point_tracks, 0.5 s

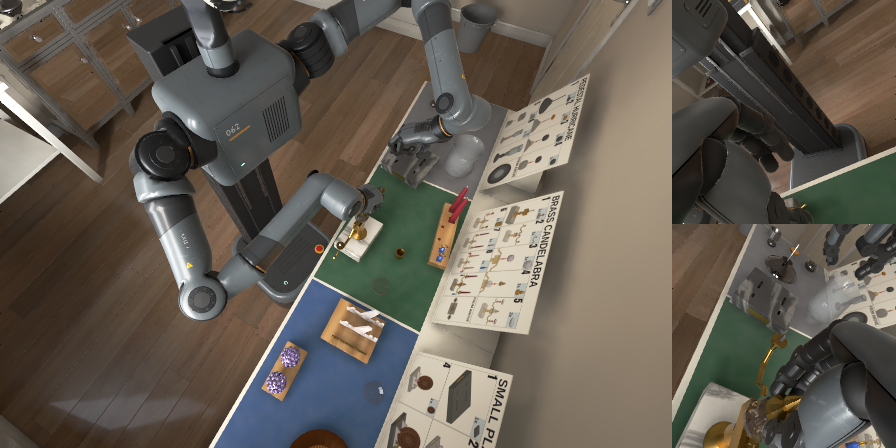R 75 -42 917, -1 45 89, 70 -63 32, 19, tips 16 28 123, 25 63 125, 6 64 124, -13 40 64. L 209 -209 920, 0 44 90, 96 25 -12, 45, tips 17 -16 124, 26 -77 125, 6 -78 125, -13 -40 67. Base. Camera 996, 0 -45 -89
0: (365.1, 185.4, 0.810)
1: (356.5, 212.6, 0.911)
2: (365.6, 204.3, 0.923)
3: (0.016, 0.028, 0.123)
4: (0.025, 0.063, 0.125)
5: (0.006, 0.064, 0.124)
6: (-0.013, 0.040, 0.064)
10: (417.1, 120.0, 0.812)
11: (418.7, 153.0, 0.916)
12: (396.3, 147.8, 0.924)
13: (0.017, -0.016, 0.124)
14: (0.026, -0.077, 0.125)
15: (0.006, -0.078, 0.125)
16: (-0.013, -0.040, 0.067)
base: (0.000, 0.000, 0.000)

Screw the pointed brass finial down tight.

0: (364.5, 185.1, 0.810)
1: (357.6, 207.3, 0.919)
2: (365.9, 209.0, 0.916)
3: (0.018, 0.040, 0.121)
4: (0.024, 0.057, 0.123)
5: (0.006, 0.059, 0.123)
6: (-0.013, 0.041, 0.058)
10: (417.1, 120.1, 0.812)
11: (418.8, 153.1, 0.916)
12: (396.3, 147.9, 0.924)
14: (0.026, -0.078, 0.125)
16: (-0.013, -0.041, 0.066)
